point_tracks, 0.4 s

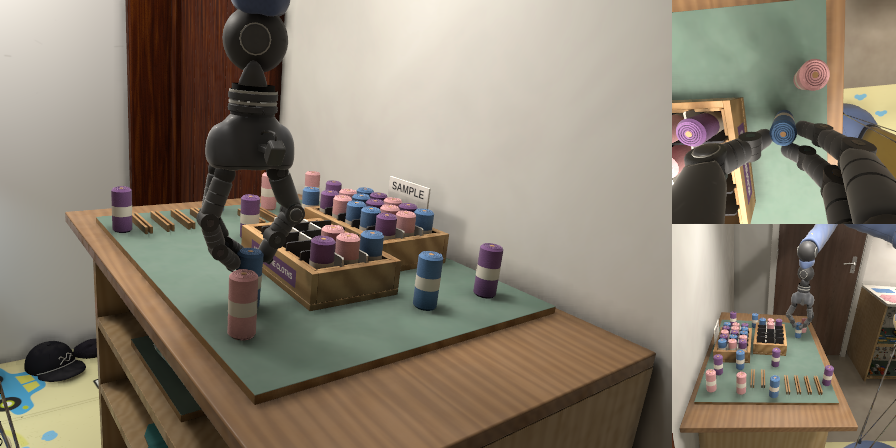R -117 34 743, -8 96 27, -90 5 -44, 19, tips 0 -26 176, 15 24 178, -15 7 177. Base. Camera 339, 8 -96 -28
0: (249.7, 158.3, 0.710)
1: (260.1, 247.7, 0.751)
2: (231.6, 249.8, 0.734)
3: (0.000, -0.026, 0.176)
4: (0.015, 0.024, 0.178)
5: (-0.015, 0.007, 0.177)
base: (0.000, 0.000, 0.000)

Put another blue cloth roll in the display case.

0: (249.9, 151.1, 0.708)
1: (254.4, 241.4, 0.746)
2: (237.6, 242.6, 0.736)
3: (0.000, -0.018, 0.173)
4: (0.015, 0.014, 0.175)
5: (-0.015, 0.003, 0.175)
